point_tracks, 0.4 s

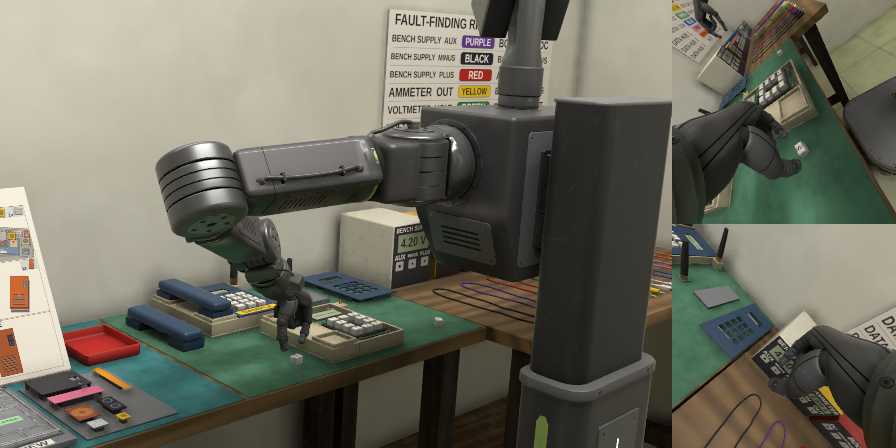R 202 -12 1833, -5 98 21, -80 -17 57, 12, tips 13 22 105, 13 57 106, 6 36 62, -8 34 56, -18 33 50. L -69 189 1441, -5 98 21, -54 15 -83, 21, tips 12 -16 104, 13 -63 105, 5 -36 62, -8 -34 55, -18 -32 50. Base. Camera 526, 5 -98 -21
0: (437.7, 159.4, 1.807)
1: (439.8, 218.4, 1.824)
2: (426.5, 215.9, 1.842)
3: (0.013, 0.022, 0.105)
4: (0.013, 0.057, 0.106)
5: (0.006, 0.036, 0.062)
6: (-0.008, 0.034, 0.056)
7: (-0.018, 0.033, 0.050)
10: (295.4, 268.2, 1.416)
11: (285.1, 343.1, 1.424)
12: (299.9, 336.6, 1.458)
13: (0.012, -0.016, 0.104)
14: (0.013, -0.063, 0.105)
15: (0.005, -0.036, 0.062)
16: (-0.008, -0.034, 0.055)
17: (-0.018, -0.032, 0.050)
base: (0.000, 0.000, 0.000)

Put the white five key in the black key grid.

0: (437.8, 159.3, 1.807)
1: (439.9, 218.3, 1.823)
2: (426.7, 215.8, 1.841)
4: (0.013, 0.056, 0.106)
5: (0.006, 0.036, 0.063)
10: (297.7, 273.6, 1.416)
11: (288.5, 347.9, 1.427)
12: (301.0, 342.4, 1.455)
13: (0.012, -0.020, 0.104)
14: (0.013, -0.058, 0.105)
17: (-0.018, -0.032, 0.049)
